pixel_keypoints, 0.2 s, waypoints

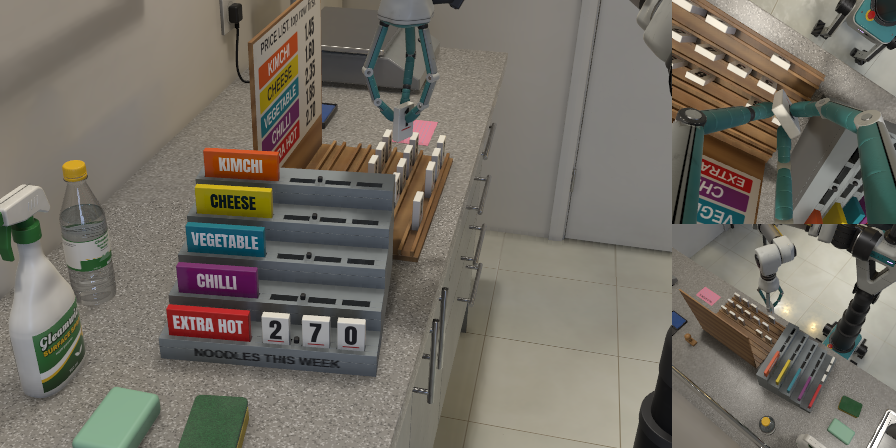R 102 -172 1329, 0 87 49, -25 48 -84, 17, tips 0 -15 200, 12 6 200, -13 8 199. Base. Camera 728, 0 -87 -49

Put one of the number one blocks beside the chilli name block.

R532228428534345426526353436t500502500i493497497m504500499 B500500500
